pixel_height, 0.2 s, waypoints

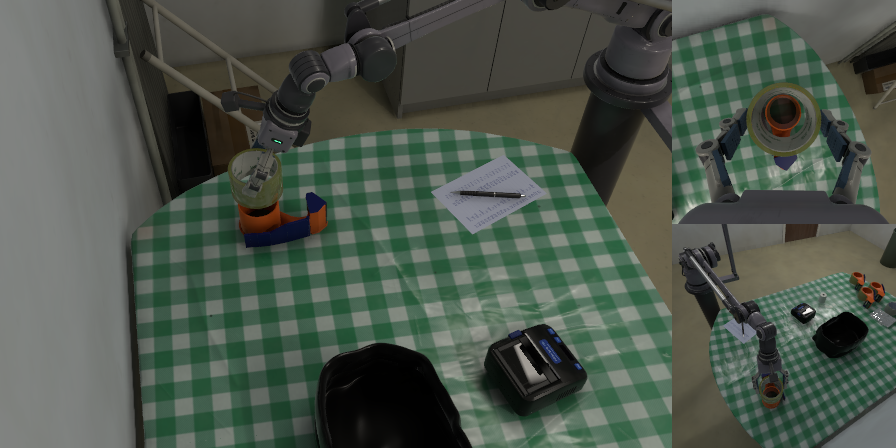R -141 892 858, -42 91 4, 7 -1 100, 89. Camera 1040, 0 77 64, 100 0 0

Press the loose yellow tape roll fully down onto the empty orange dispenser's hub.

R253177126500500500490
